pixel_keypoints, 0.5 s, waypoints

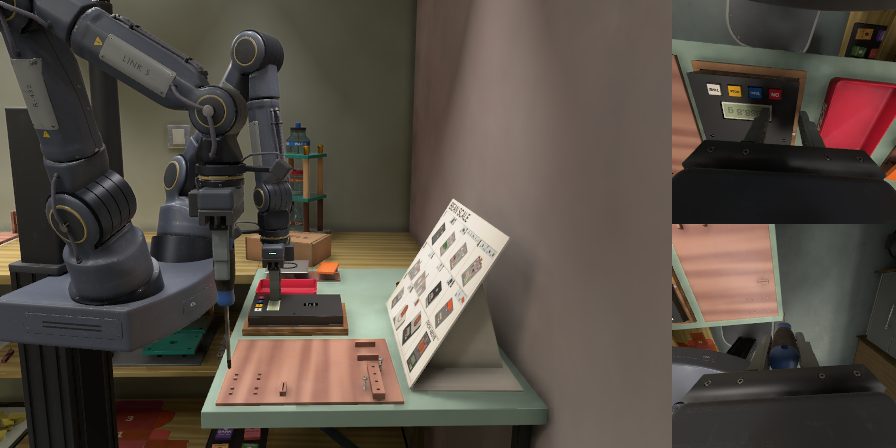R -163 63 791, 0 98 19, 3 19 -98, 33. L -140 158 1252, 0 98 19, -4 -19 98, 41. Base. Camera 443, 1 -98 -19

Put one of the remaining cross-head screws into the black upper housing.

R386442500390560480388566521 L451514442449588443454600442 B500500500
